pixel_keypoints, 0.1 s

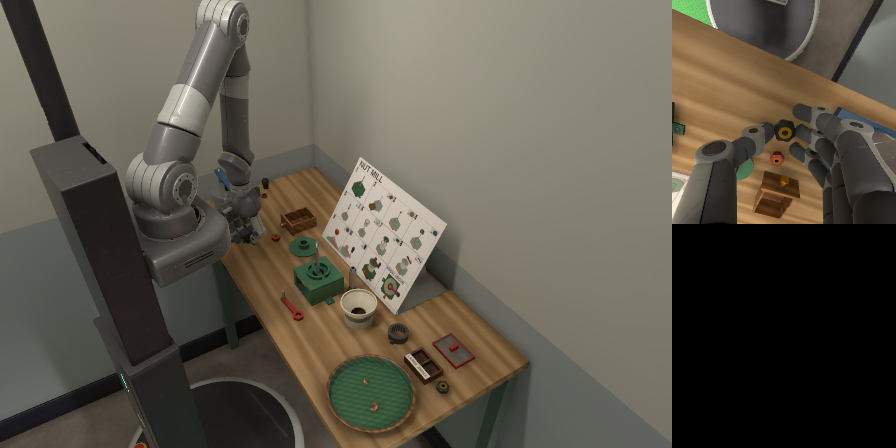R -277 37 1593, 2 80 61, -77 -38 52, 26, tips 0 -24 175, 30 19 177, 0 25 178, -30 19 177. Camera 1863, -1 -80 -60

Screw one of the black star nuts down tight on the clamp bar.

R406460490415509494407505487t500504499i500500500m500492498r500500500
